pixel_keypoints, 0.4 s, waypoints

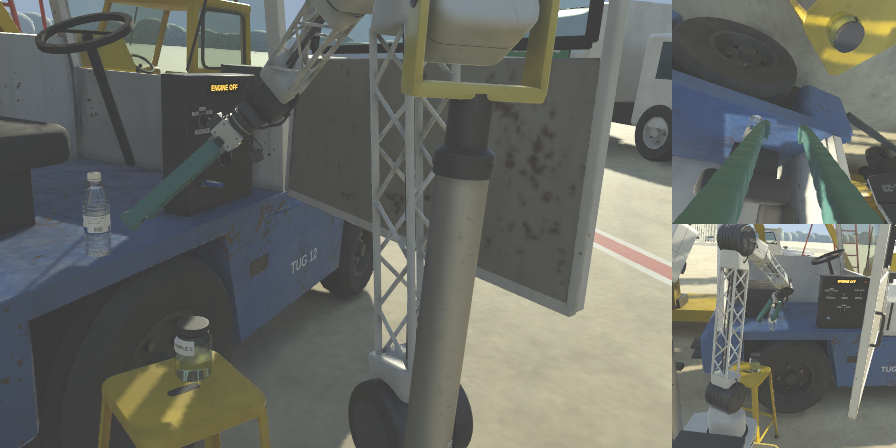R -449 -26 1328, -76 61 24, -9 27 -96, 75. Camera 543, 6 -96 -28

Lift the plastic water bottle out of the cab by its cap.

R316385537292414544267423550
